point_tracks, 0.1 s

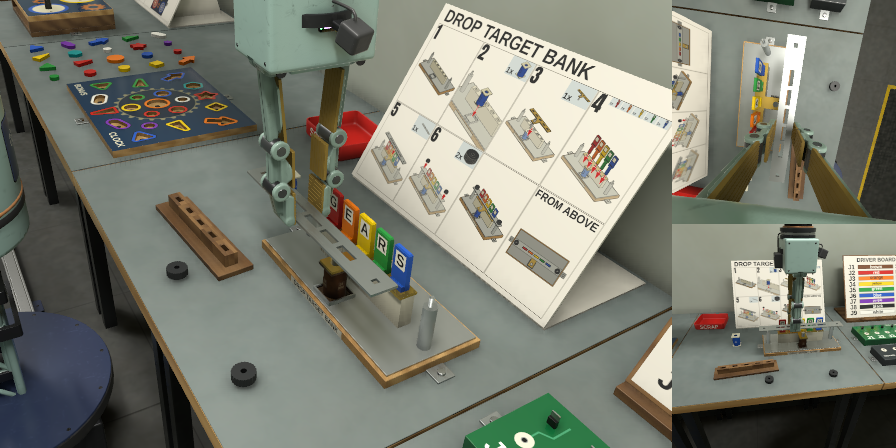R -38 -31 734, -5 84 54, -85 25 -46, 31. Base. Camera 506, 6 -84 -54
0: (303.3, 95.3, 0.669)
1: (320.8, 190.6, 0.746)
2: (281.0, 200.9, 0.722)
base: (0.000, 0.000, 0.000)

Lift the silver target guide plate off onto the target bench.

0: (264.4, 121.6, 0.671)
1: (272.3, 217.3, 0.741)
2: (256.4, 221.5, 0.731)
